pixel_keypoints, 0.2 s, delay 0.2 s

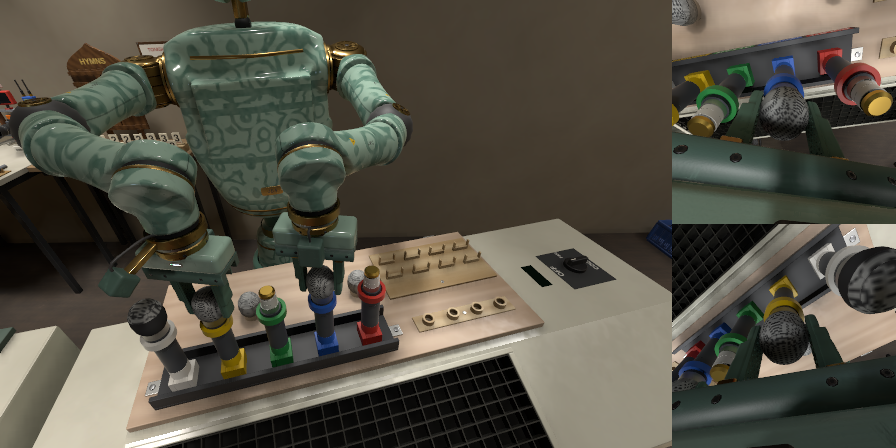R -190 123 452, 4 82 58, -99 -6 15, 45. L -24 96 481, 4 81 58, 99 6 -15, 45. Base. Camera 523, -4 -82 -58

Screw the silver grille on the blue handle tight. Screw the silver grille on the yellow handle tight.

R348528501386632484361610516 L478498500498598486471580516
